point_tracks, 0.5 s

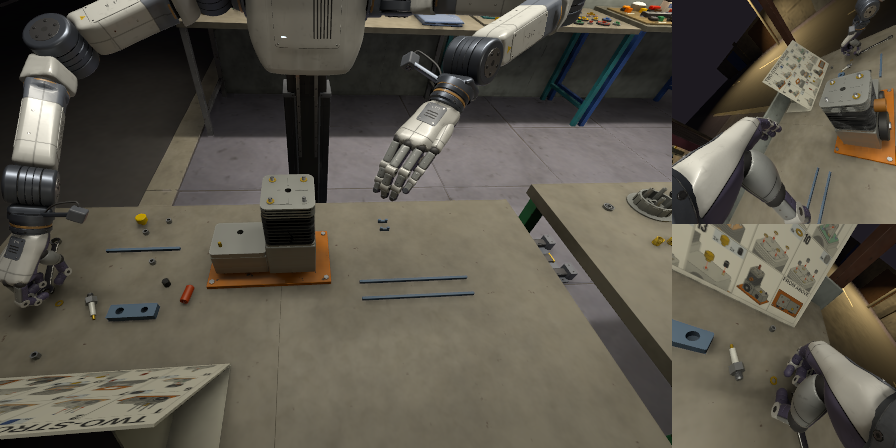R -583 139 656, -5 68 73, -26 69 -67, 9, tips 17 30 107, 18 64 108, 6 44 74, -10 40 66, -21 39 59. L 115 -84 578, -16 77 61, 63 -40 67, 96, tips 15 19 119, 21 -112 121, 4 -112 122, -12 -113 118, -28 -111 98. Base. Camera 626, 5 -69 -72
0: (13.1, 254.5, 0.568)
1: (59.1, 284.2, 0.665)
2: (47.1, 296.0, 0.646)
3: (0.017, 0.030, 0.107)
4: (0.018, 0.064, 0.108)
5: (0.006, 0.044, 0.074)
6: (-0.010, 0.040, 0.066)
7: (-0.021, 0.039, 0.059)
10: (419.8, 111.9, 0.504)
11: (413.2, 167.9, 0.616)
12: (381.4, 187.2, 0.539)
13: (0.015, 0.019, 0.119)
14: (0.021, -0.112, 0.121)
15: (0.004, -0.112, 0.122)
16: (-0.012, -0.113, 0.118)
17: (-0.028, -0.111, 0.098)
base: (0.000, 0.000, 0.000)

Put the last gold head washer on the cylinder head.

0: (14.5, 261.9, 0.572)
1: (59.5, 290.9, 0.669)
2: (47.4, 302.6, 0.649)
3: (0.017, 0.029, 0.107)
4: (0.017, 0.064, 0.107)
6: (-0.010, 0.040, 0.065)
10: (419.9, 111.8, 0.504)
11: (413.3, 167.9, 0.616)
12: (381.5, 187.1, 0.539)
17: (-0.028, -0.110, 0.098)
